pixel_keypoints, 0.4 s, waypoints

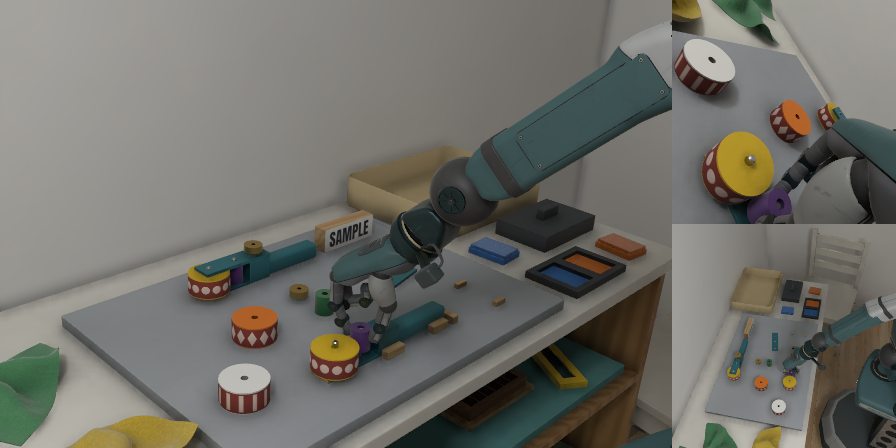R 31 131 1013, 0 88 47, -91 -20 37, 10, tips 15 30 125, 15 64 125, 6 45 63. Camera 1400, 4 -92 -40

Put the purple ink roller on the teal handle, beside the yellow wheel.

R524542504531669506516663502t502510498i501490497m500500500
